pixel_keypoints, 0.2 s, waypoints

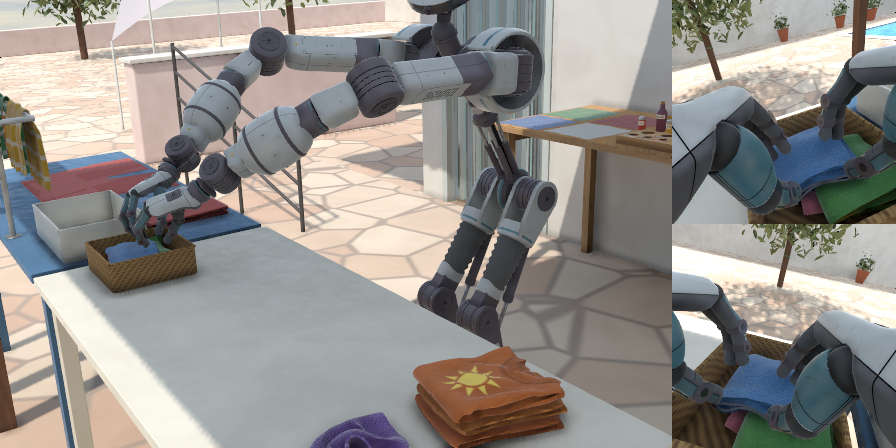R -509 14 2176, 7 99 -15, -87 -2 -50, 39, tips 22 28 153, 30 87 155, 6 88 154. L -468 35 2103, -31 80 52, 88 2 48, 38, tips 21 -29 153, 30 -87 154, 6 -87 154. Base. Camera 747, -5 -95 -30

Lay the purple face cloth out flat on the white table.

R310441500323506501299506499t500500500i500501500m500500500 L330463500333519501308518499t500500500i500500500m500500500 B500500500
